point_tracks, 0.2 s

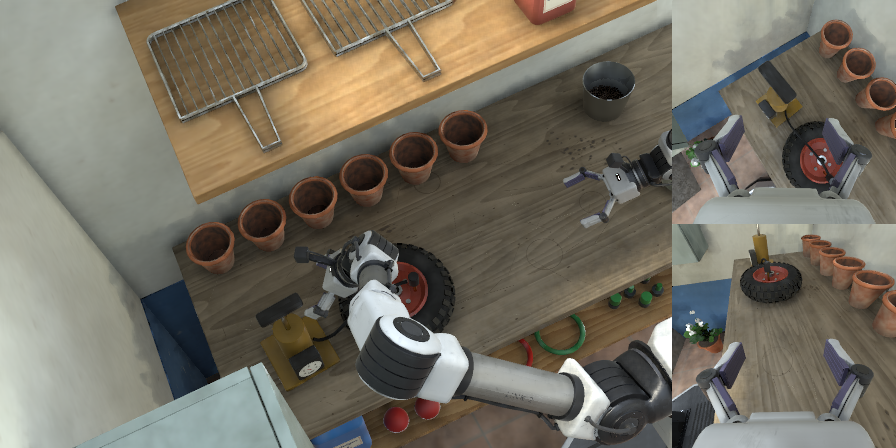R 518 -44 1804, -84 42 34, -20 -83 52, 96. L -39 127 1604, -48 34 81, 20 -86 47, 96. Camera 1750, -15 -50 -85
0: (624.8, 179.2, 1.763)
1: (581.4, 225.1, 1.774)
2: (562.9, 181.7, 1.834)
10: (345.0, 270.5, 1.507)
11: (320.9, 262.2, 1.631)
12: (308.5, 315.7, 1.576)

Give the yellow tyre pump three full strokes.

done
